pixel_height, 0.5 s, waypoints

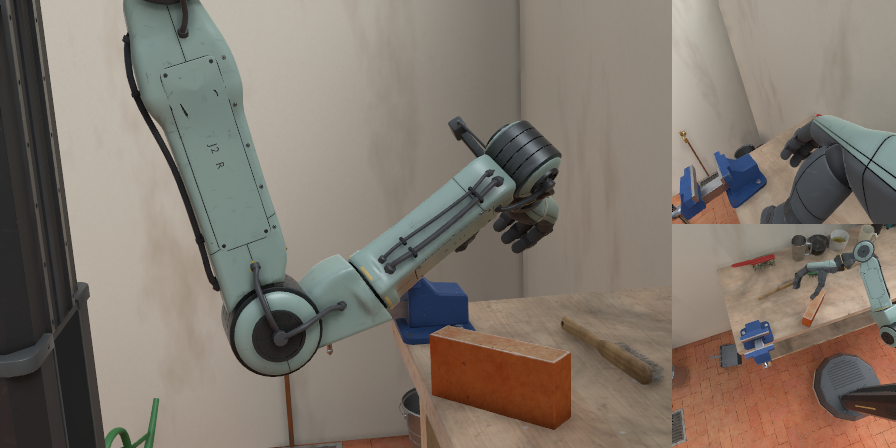R 197 287 1181, -42 70 58, 78 -5 62, 71, tips 19 12 149, 27 103 149, 5 102 150, -16 103 145. Camera 524, -1 21 98, 100 6 0

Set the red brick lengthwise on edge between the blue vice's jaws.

R492308147474481483501t500498500i500499500m500499500r500499500
